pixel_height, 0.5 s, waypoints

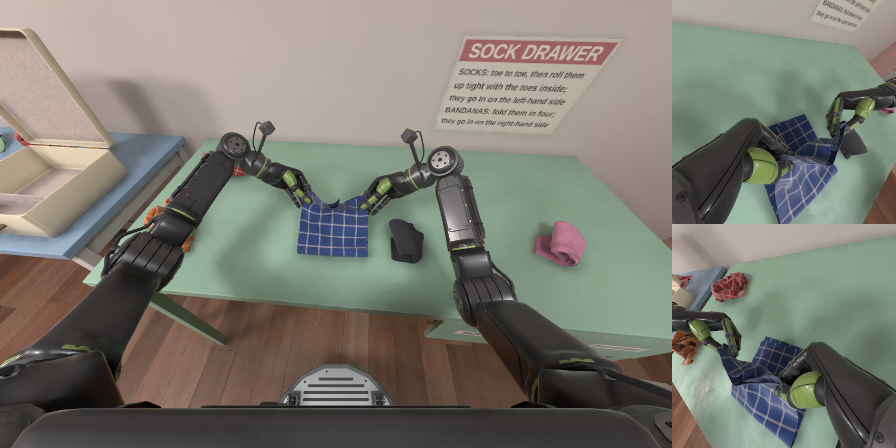R 72 438 430, -73 50 -46, -22 47 85, 0, tips 14 41 125, 21 52 126, 2 49 126, -13 47 122, -28 49 109. L -73 436 448, 62 52 -58, -39 -44 -81, 0, tips 16 -43 124, 23 -53 127, 2 -48 125, -13 -47 122, -28 -48 109. Base. Head 0 50. Camera 722, 0 77 64, 100 0 0

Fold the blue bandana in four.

R361205283499500500501t506536481i498478490m504489494l500500500 L309199286498500500501t504467482i495524489m503508495l500500500 B500500500 E500500
